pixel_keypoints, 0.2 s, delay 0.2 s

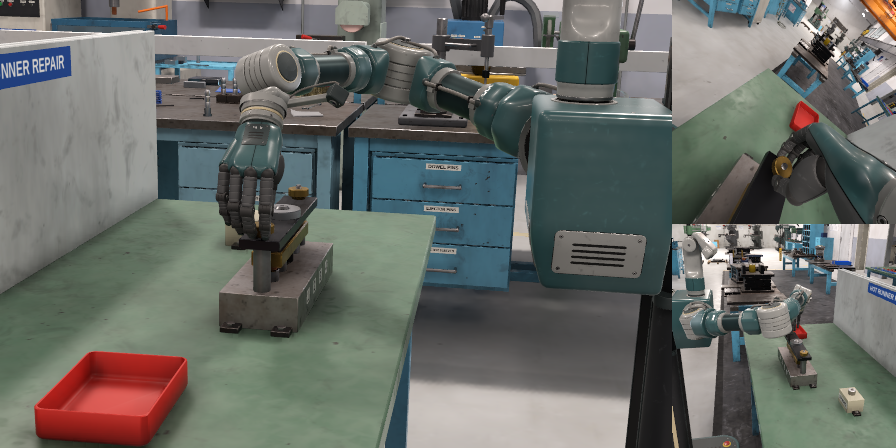R -97 2 1264, -2 97 23, -13 23 -96, 22, tips 14 29 124, 21 67 125, 4 66 125, -12 62 122, -28 65 109. Base. Camera 450, 2 -97 -24

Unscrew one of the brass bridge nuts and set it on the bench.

R427369500420499492434504509t504528489i499481493m501493498r500500500l500500500 B500500500
